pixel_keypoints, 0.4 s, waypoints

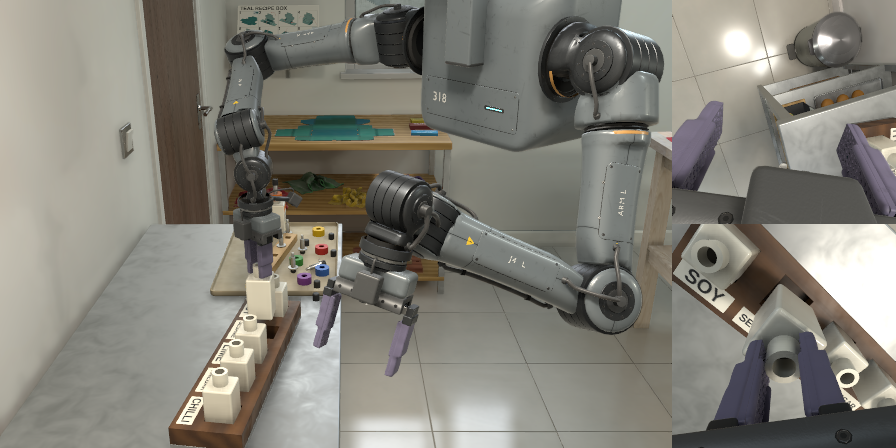R -155 91 1422, 2 93 36, 70 25 -67, 26. L 28 170 934, -26 95 16, -89 -30 33, 94. Camera 1640, -1 -93 -36

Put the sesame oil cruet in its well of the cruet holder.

R421500504422580498427585509 L544562500482666500559712500
